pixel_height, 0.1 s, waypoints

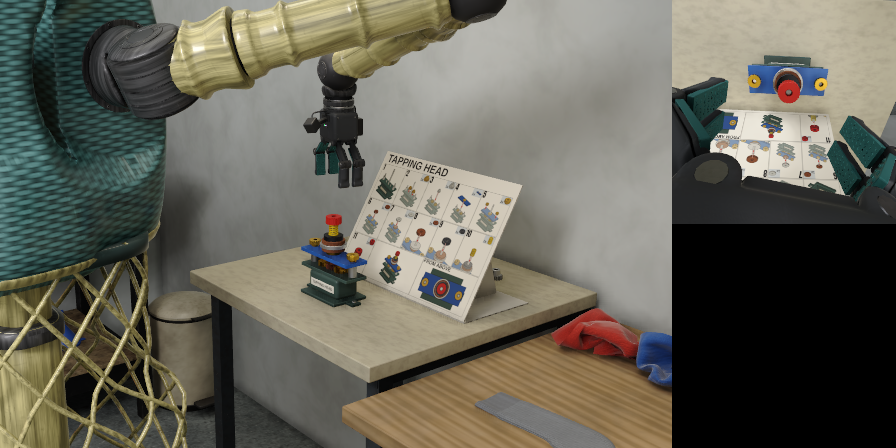R 8 451 1885, 0 100 0, -40 0 92, 112. Base. Camera 708, 0 28 96, 100 -1 0

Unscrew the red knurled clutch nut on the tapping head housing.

R337182251500519500460 B500500500
